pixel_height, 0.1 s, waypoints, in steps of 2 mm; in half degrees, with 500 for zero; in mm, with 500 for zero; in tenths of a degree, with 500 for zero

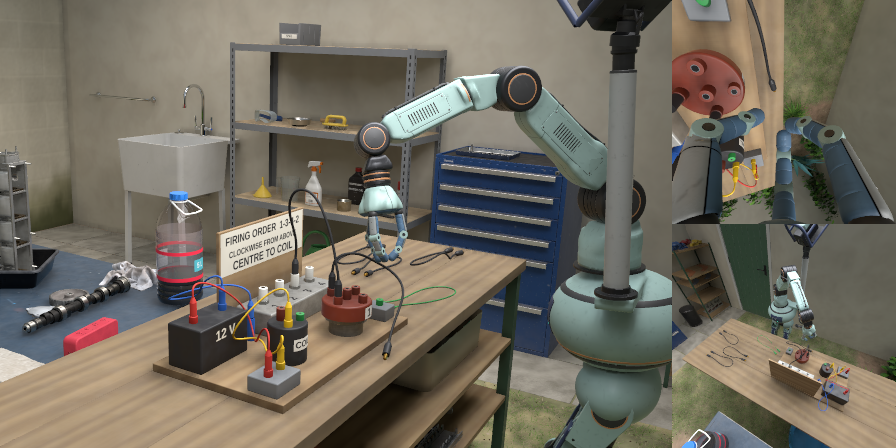R 125 434 1513, 16 94 -29, 46 -33 -83, 20, tips 0 -34 147, 9 5 147, -9 5 147. Base. Camera 1491, 1 24 97, 100 -3 0

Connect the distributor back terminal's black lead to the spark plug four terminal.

R387265518512479505499t500500500i500499500m500500500 B500500500
